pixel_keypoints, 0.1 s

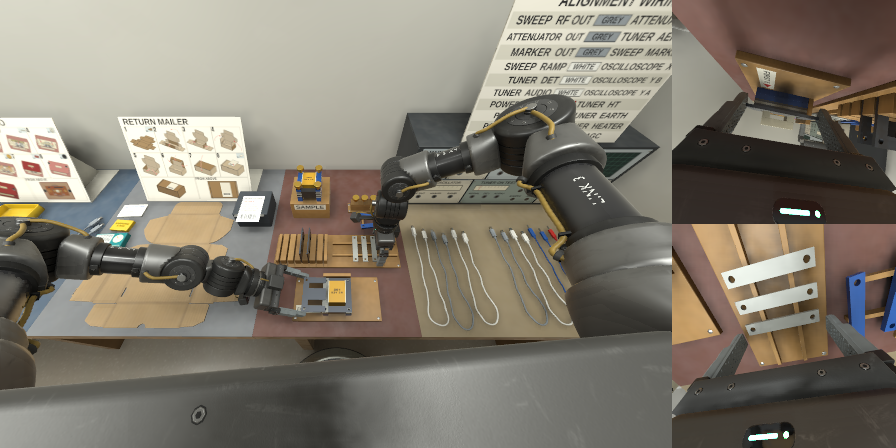R 137 74 732, 0 59 81, 0 -81 59, 110. L -94 195 624, 81 35 48, 1 -81 59, 95. Base. Head -4 54. Camera 670, 0 -59 -81

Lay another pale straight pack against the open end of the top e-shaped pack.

R547502506542554517539514495 L428588501470576496468631507
